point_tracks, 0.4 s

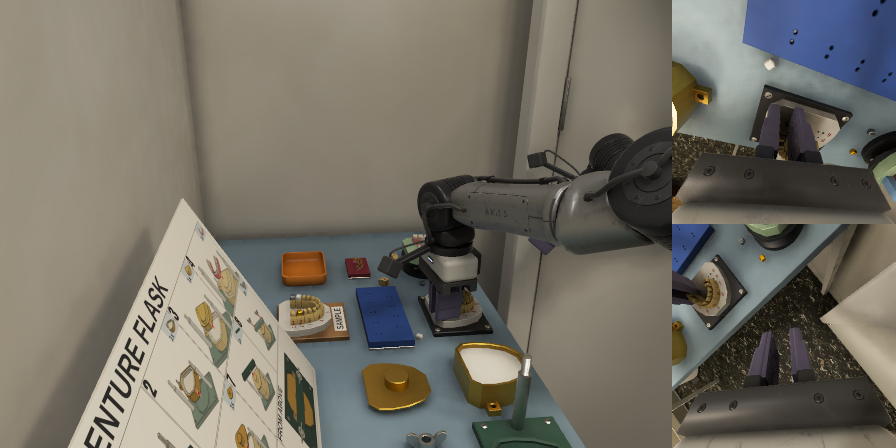R 350 28 968, -55 71 44, 42 -23 88, 16. L 168 129 884, 2 92 39, -25 -38 89, 13. Base. Camera 501, -1 -92 -39
0: (594.5, 187.2, 0.915)
1: (540.5, 242.2, 0.952)
2: (542.6, 236.8, 0.984)
10: (448.0, 235.6, 0.837)
11: (439.2, 301.0, 0.899)
12: (448.1, 311.8, 0.870)
base: (0.000, 0.000, 0.000)

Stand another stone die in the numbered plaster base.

0: (594.4, 187.2, 0.915)
1: (540.4, 242.2, 0.952)
2: (542.5, 236.8, 0.984)
10: (448.0, 235.8, 0.837)
11: (437.2, 298.7, 0.906)
12: (450.2, 314.5, 0.863)
